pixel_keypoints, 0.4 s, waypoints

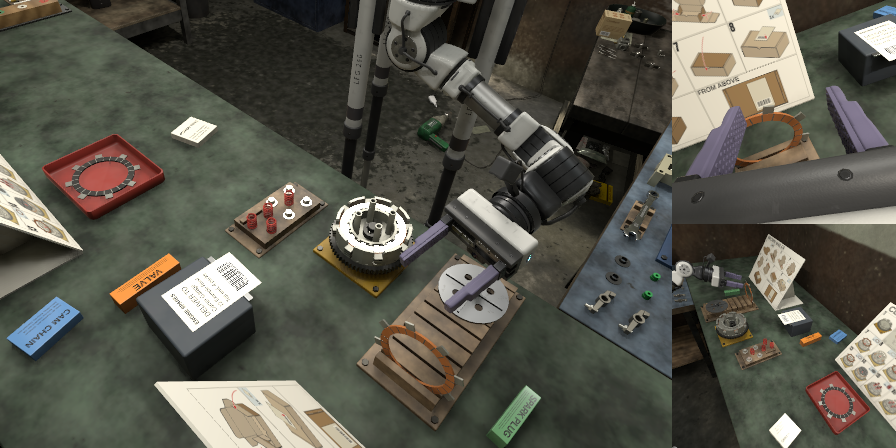R 117 67 547, -79 58 -18, -58 -63 51, 70. Base. Camera 610, 7 -67 -74

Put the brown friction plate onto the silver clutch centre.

R655552565641671503579604485 B500500500
